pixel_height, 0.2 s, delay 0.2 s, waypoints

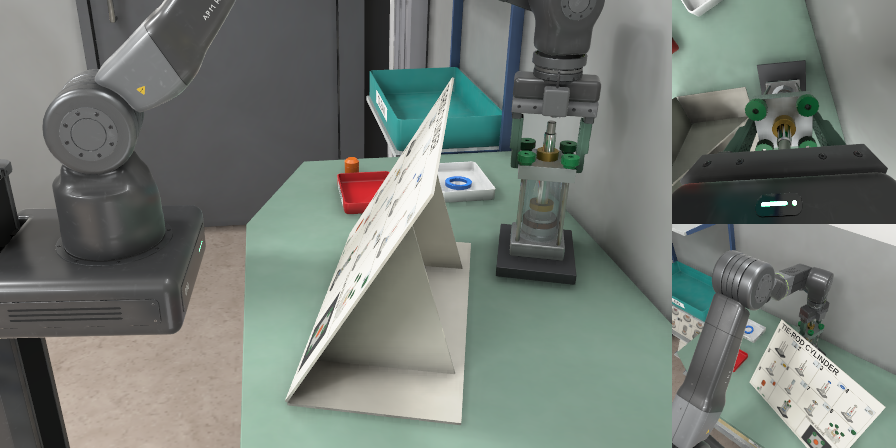R 293 373 966, -1 100 -1, 97 1 -24, 76. Base. Camera 531, -1 44 90, 100 2 0

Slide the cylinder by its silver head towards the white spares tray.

R545156160501506499490 B500500500
